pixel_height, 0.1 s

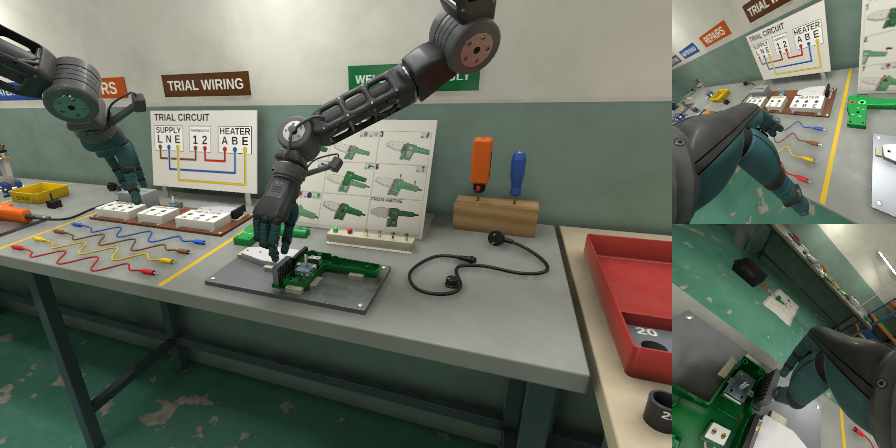R -122 325 703, -10 99 4, -39 0 -92, 9, tips 15 30 124, 15 64 125, 6 44 75, -10 40 66. L -392 204 750, 14 99 7, 37 1 -93, 96, tips 15 12 123, 21 -106 124, 4 -106 125, -13 -107 122. Base. Camera 399, -2 36 93, 100 4 0

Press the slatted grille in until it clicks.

R279252070496501491503t500498500i500502500m500500500r500500500 L137189195 B500500500
